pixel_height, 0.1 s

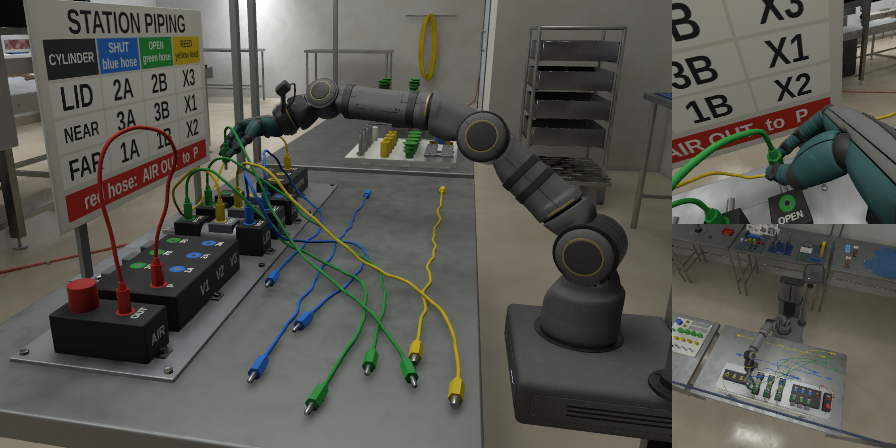R -210 225 1128, -59 57 -57, -69 0 72, 2, tips 11 30 105, 13 50 106, 6 38 53. Base. Camera 357, 0 31 95, 100 0 0

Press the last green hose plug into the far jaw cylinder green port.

R226163107500500500498t504514496i502488496m500500500 B500500500
